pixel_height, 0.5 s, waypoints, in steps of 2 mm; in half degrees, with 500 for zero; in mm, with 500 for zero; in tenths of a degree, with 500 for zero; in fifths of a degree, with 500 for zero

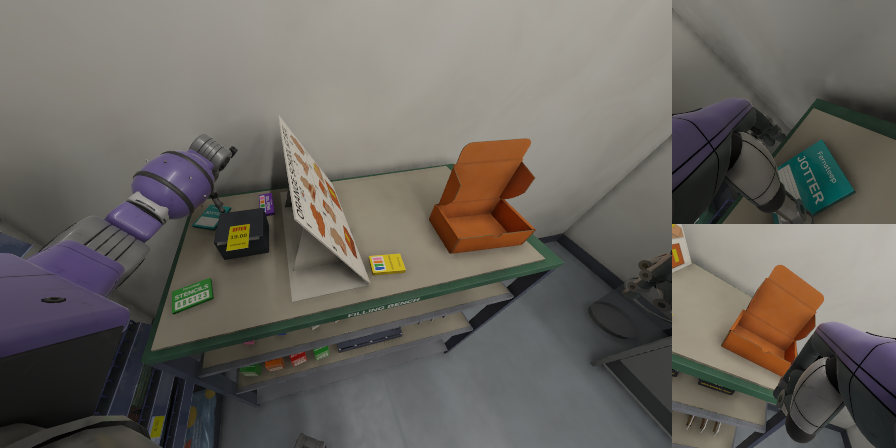R 436 304 152, 0 98 21, 0 -21 98, 0, tips 21 44 80, 17 48 125, 6 43 75, -10 40 66. L -395 455 512, -2 100 0, 98 2 -19, 86, tips 15 1 126, 21 -98 126, 4 -101 125, -12 -100 122. Base. Head 20 46. Camera 1391, 0 72 69, 100 0 0

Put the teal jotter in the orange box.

R636292544t500500500i500499500m500500500r500500500 L210214450501501500505t500504499i500497499m500501500r500500500 B500500500
